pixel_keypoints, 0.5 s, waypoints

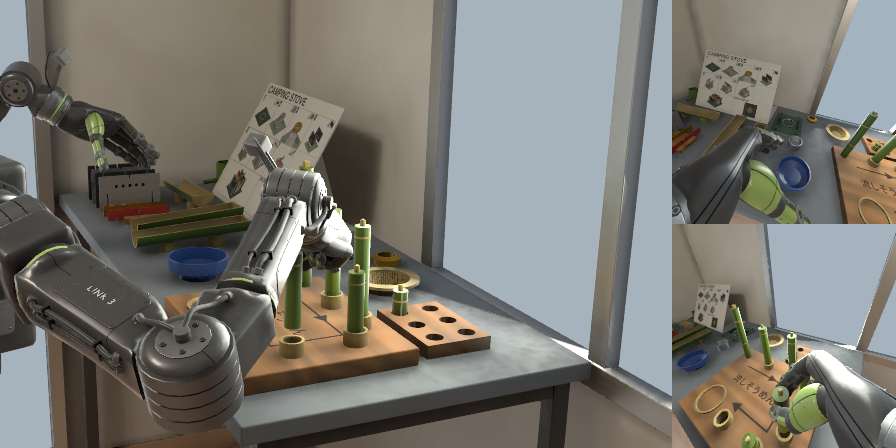R -55 49 1364, -40 58 71, 76 -22 61, 18, tips 15 28 125, 21 61 126, 4 61 126, -10 40 66, -21 39 59. L -361 -111 1730, 56 81 -19, -57 20 -80, 96, tips 15 12 123, 21 -106 124, 4 -106 125, -13 -107 122, -28 -104 102. Base. Camera 582, 2 -96 -27

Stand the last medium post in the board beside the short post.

R492485500451564503464558497t500509498i500497499m501495498r500500500l500500500 L258323500268411500317396500 B500500500
